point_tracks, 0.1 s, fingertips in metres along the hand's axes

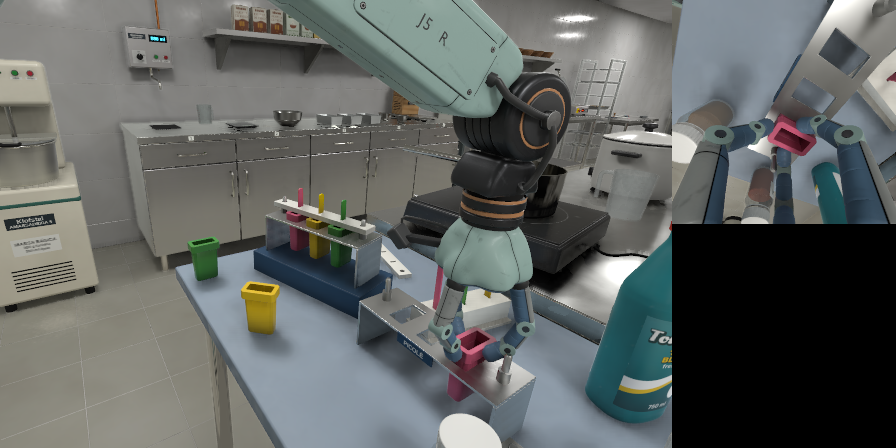R 150 136 435, -3 93 36, 82 -19 55, 31, tips 0 -21 146, 21 12 146, -22 13 146. Base. Camera 380, 4 -93 -36
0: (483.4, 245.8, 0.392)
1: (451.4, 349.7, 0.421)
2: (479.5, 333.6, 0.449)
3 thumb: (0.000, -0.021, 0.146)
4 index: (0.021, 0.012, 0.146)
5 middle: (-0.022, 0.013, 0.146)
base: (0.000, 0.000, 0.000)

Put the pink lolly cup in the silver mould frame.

0: (481.7, 253.7, 0.395)
1: (454.4, 353.7, 0.428)
2: (474.4, 342.0, 0.448)
3 thumb: (0.000, -0.016, 0.143)
4 index: (0.010, 0.009, 0.142)
5 middle: (-0.011, 0.008, 0.142)
